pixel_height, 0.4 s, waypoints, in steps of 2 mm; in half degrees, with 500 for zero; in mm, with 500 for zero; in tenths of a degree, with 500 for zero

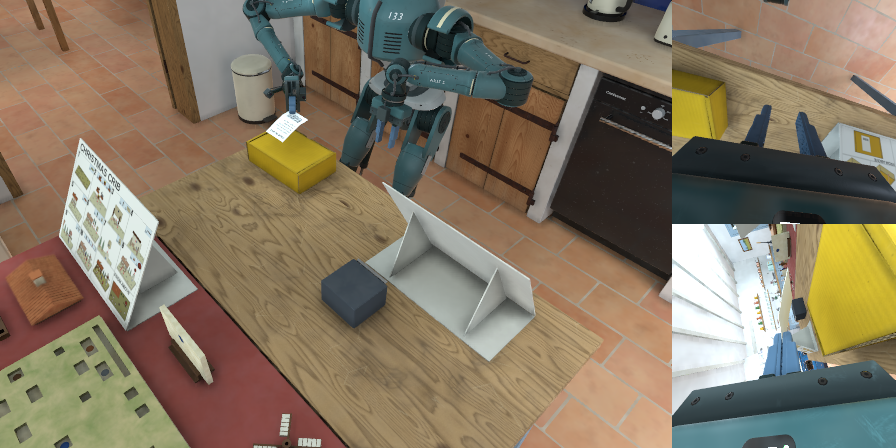R -133 855 1405, 6 8 -99, -1 100 8, 0. L 149 853 1244, -11 99 -12, 74 -1 -68, 35. Base. Camera 1816, 0 69 72, 100 0 0

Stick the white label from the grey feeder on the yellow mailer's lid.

R292112478 L371141479 B500500500
